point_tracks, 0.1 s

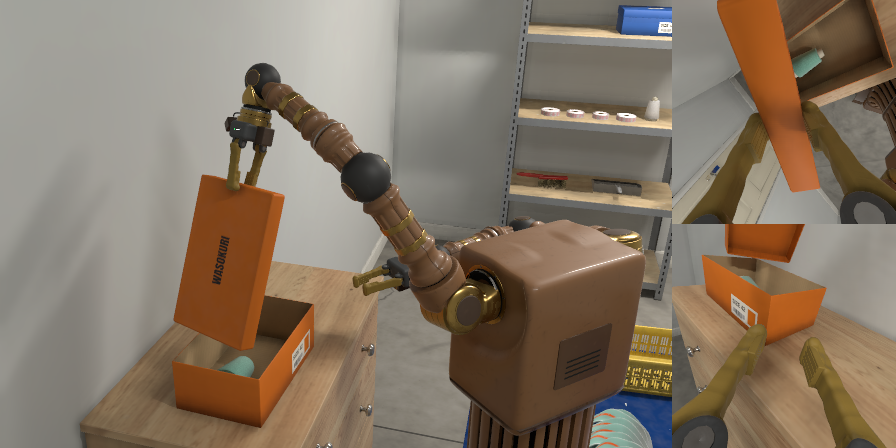R 67 147 1704, -89 28 -36, -43 -30 85, 36. L -191 -81 1426, -21 97 9, 55 4 83, 32. Camera 1882, 1 -92 -40
0: (405.4, 268.8, 1.747)
1: (368.3, 288.0, 1.680)
2: (357.6, 279.4, 1.728)
10: (252.7, 124.3, 1.416)
11: (248.9, 183.9, 1.448)
12: (232.0, 181.5, 1.405)

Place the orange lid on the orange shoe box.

0: (386.3, 288.1, 1.723)
1: (348.0, 308.3, 1.656)
2: (337.5, 298.1, 1.702)
10: (247.9, 128.2, 1.392)
11: (240.6, 188.5, 1.408)
12: (235.1, 187.8, 1.389)
